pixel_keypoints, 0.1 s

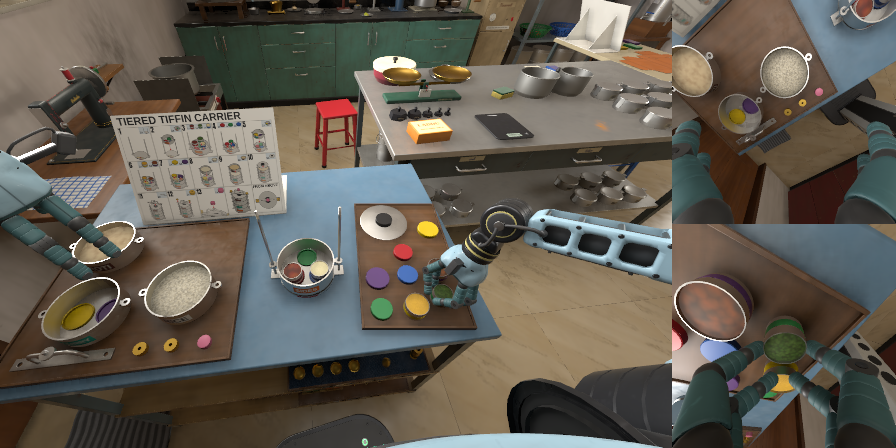R 227 156 577, -29 74 61, 45 67 -60, 38, tips 19 -26 131, 19 28 131, -19 13 127, -19 -14 128. L -380 24 365, 0 67 74, 88 35 -31, 112, tips 19 86 119, 19 -87 118, -19 -85 119, -19 86 119. Base. Head -15 48. Camera 582, 0 -67 -75

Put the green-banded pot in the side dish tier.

R635545484595587479609611493t500509498i500483495m500500500r500500500 L147420500t500501499i500500500m500499499r500501499 B500500500
